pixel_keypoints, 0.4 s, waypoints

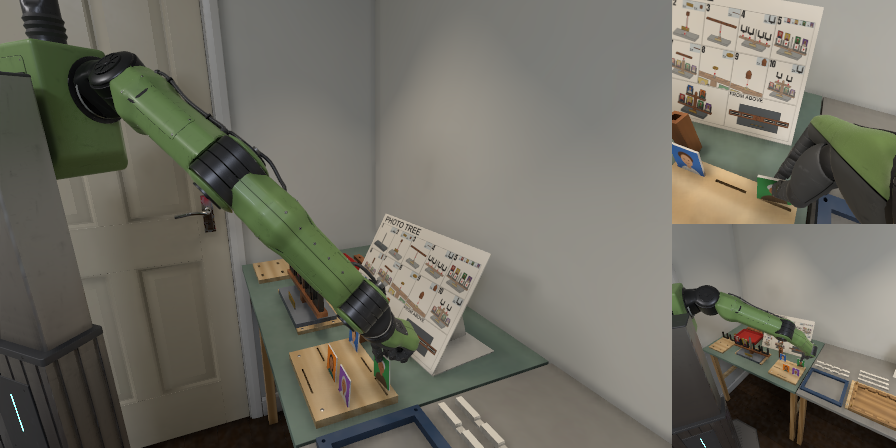R 100 269 732, -18 79 59, 94 -4 34, 0, tips 15 36 124, 18 48 125, 7 44 66, -10 38 59. Base. Camera 558, -3 -96 -28

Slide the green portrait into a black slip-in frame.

R564621489543680490552677490t501513496i501494497m500500500r500501499 B500500500
